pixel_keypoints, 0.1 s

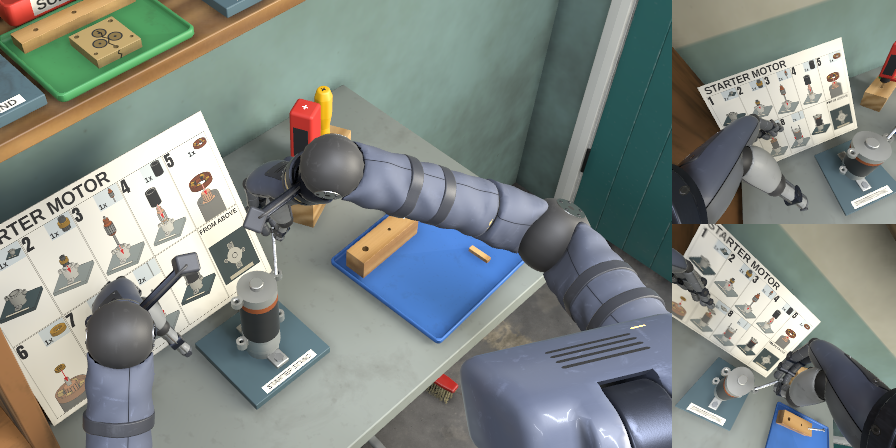R -84 6 1162, 2 62 78, -69 -56 46, 2, tips 15 38 125, 24 55 125, 7 54 125, -10 40 63, -21 40 57. L -236 128 1131, 28 41 87, 69 55 -47, 96, tips 15 12 123, 21 -106 124, 4 -106 125, -13 -107 122, -28 -104 102. Base. Camera 1145, 1 -66 -75

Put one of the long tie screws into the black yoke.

R430419503442513504433502502t500502499i500498500m500499500r500500500l501500501 L276597500
